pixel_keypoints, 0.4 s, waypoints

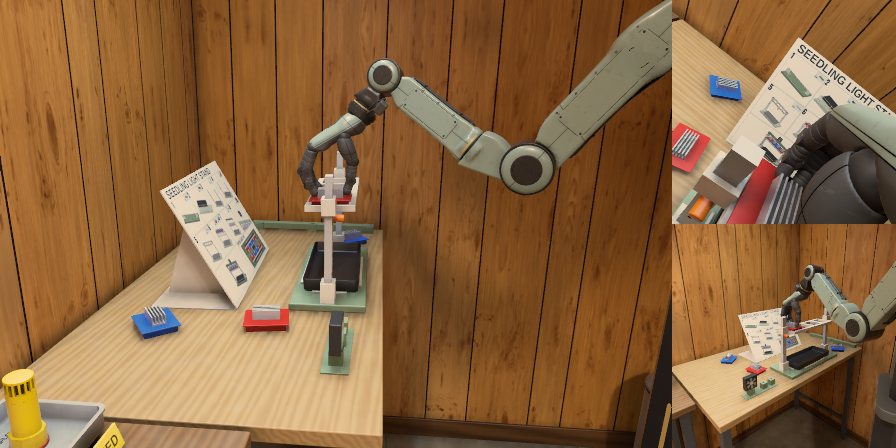R -12 -79 1137, 3 97 26, -100 1 8, 52, tips 19 21 148, 27 92 150, 5 92 149, -16 87 145. Base. Camera 489, 1 -96 -27

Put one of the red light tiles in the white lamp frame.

R492367501507449501481448500t501512498i499492499m500496499r500500500
